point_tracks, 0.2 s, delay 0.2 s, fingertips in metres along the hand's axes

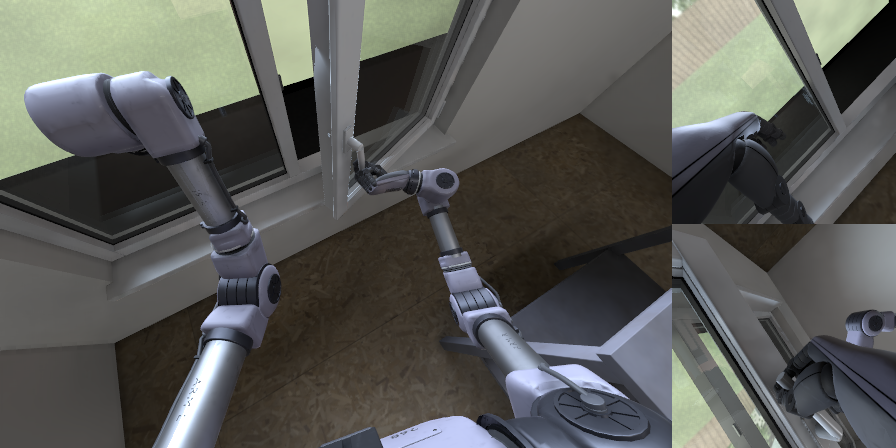R 61 -166 615, -68 -73 11, -73 68 0, 0, tips 14 46 122, 21 52 125, 5 44 70, -11 40 63, -27 38 57. L -282 -130 469, 0 42 91, 27 87 -41, 96, tips 15 12 123, 26 -105 124, 5 -106 125, -16 -106 122, -40 -102 103. Base. Camera 1411, 0 -42 -91
0: (387.9, 193.6, 0.602)
1: (359.8, 160.0, 0.615)
2: (354.5, 165.0, 0.615)
3 thumb: (0.014, 0.046, 0.122)
4 index: (0.021, 0.052, 0.125)
5 middle: (0.005, 0.044, 0.070)
6 ring: (-0.011, 0.040, 0.063)
7 little: (-0.027, 0.038, 0.057)
10: (159.8, 110.7, 0.360)
11: (201.3, 183.1, 0.445)
12: (199.7, 141.0, 0.493)
13 thumb: (0.015, 0.012, 0.123)
14 index: (0.026, -0.105, 0.124)
15 middle: (0.005, -0.106, 0.125)
16 ring: (-0.016, -0.106, 0.122)
17 little: (-0.040, -0.102, 0.103)
base: (0.000, 0.000, 0.000)

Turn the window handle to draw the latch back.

0: (396.8, 180.6, 0.601)
1: (366.3, 148.2, 0.607)
2: (361.4, 154.2, 0.614)
3 thumb: (0.019, 0.071, 0.107)
4 index: (0.018, 0.021, 0.105)
5 middle: (0.005, 0.044, 0.064)
6 ring: (-0.011, 0.040, 0.059)
7 little: (-0.027, 0.038, 0.054)
10: (160.0, 110.4, 0.360)
11: (201.5, 182.9, 0.445)
12: (199.8, 140.8, 0.493)
